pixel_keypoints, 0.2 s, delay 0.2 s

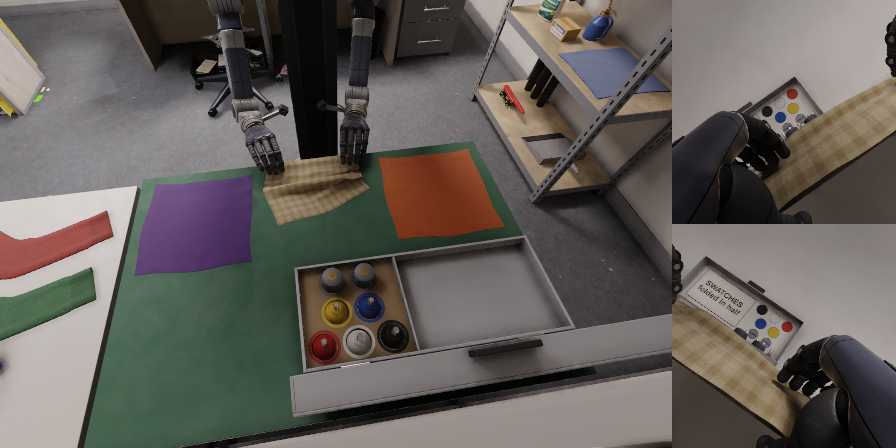R -153 -144 856, 35 93 9, 23 1 -97, 54, tips 15 12 124, 21 81 126, 4 81 125, -12 82 122, -28 85 110. L 27 -169 871, -7 100 6, 6 -5 100, 54, tips 15 -12 124, 21 -81 125, 4 -81 125, -12 -83 121, -27 -84 109. Base. Camera 638, -1 -54 -84

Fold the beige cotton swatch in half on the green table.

R425349506441417511443409502t500500500i500500500m500500500r500500500l500501500 L512335503509405508509398499t500500500i500500500m500500500r500500500l500500500
